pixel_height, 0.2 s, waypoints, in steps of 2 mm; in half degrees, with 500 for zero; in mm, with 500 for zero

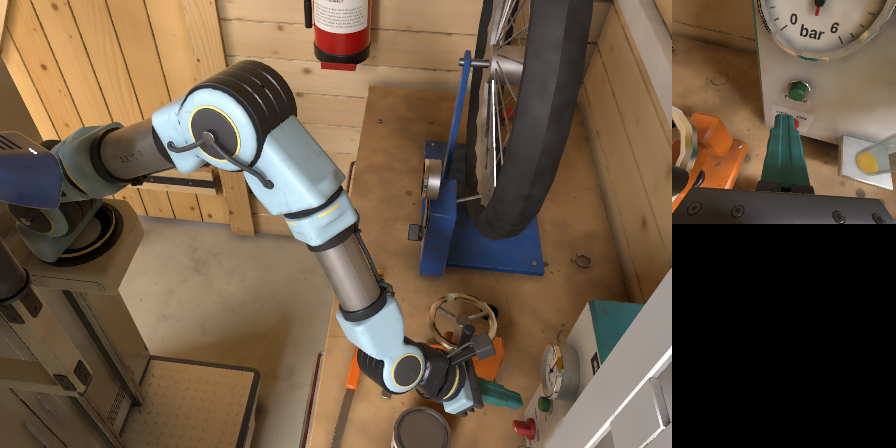R 261 805 369, 79 61 5, 6 0 -100, 0. Camera 1715, 0 74 67, 100 1 0

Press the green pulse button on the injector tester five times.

R511398455
